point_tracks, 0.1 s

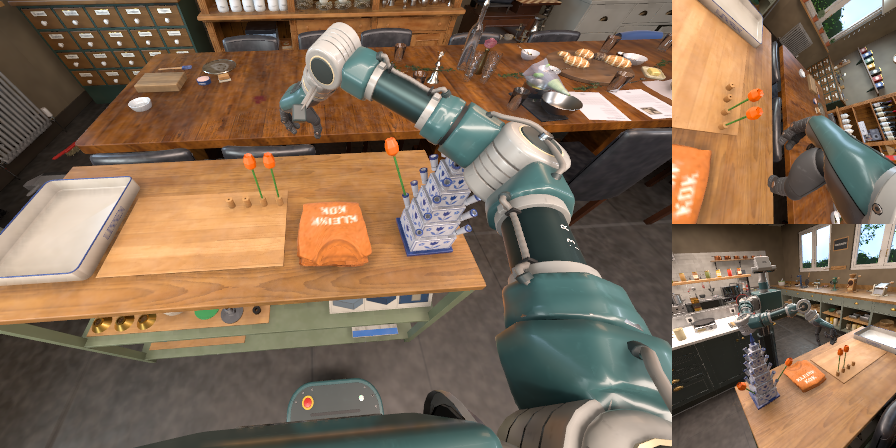R -75 -231 598, 14 33 93, -88 -38 27, 48, tips 15 15 124, 24 78 126, 6 79 126, -10 41 66, -21 39 60. Base. Camera 642, 0 -59 -81
0: (289.2, 87.9, 0.485)
1: (316.6, 133.1, 0.588)
2: (293.1, 125.5, 0.607)
3: (0.015, 0.015, 0.124)
4: (0.024, 0.078, 0.126)
5: (0.006, 0.079, 0.126)
6: (-0.010, 0.041, 0.066)
7: (-0.021, 0.039, 0.060)
base: (0.000, 0.000, 0.000)

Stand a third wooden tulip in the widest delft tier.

0: (260.9, 94.5, 0.491)
1: (293.7, 136.9, 0.595)
2: (271.0, 129.4, 0.613)
4: (0.024, 0.078, 0.125)
